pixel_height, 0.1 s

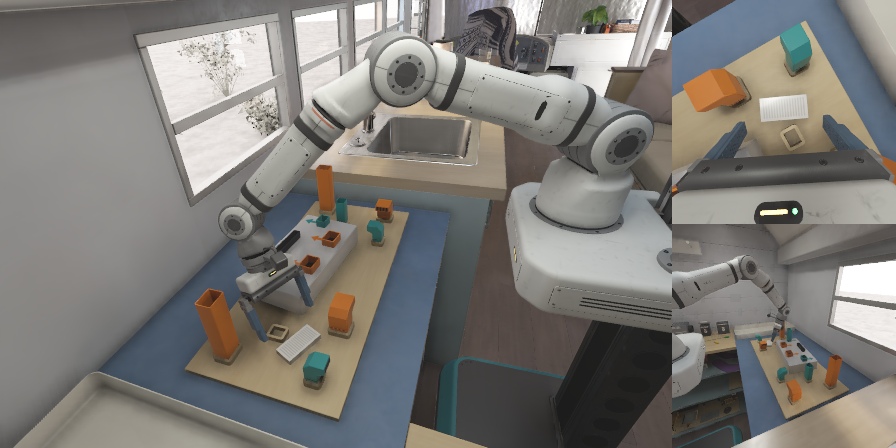R -136 551 504, 27 93 -26, -69 0 -72, 110. Camera 628, -3 55 84, 100 6 0

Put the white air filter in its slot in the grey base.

R287321065
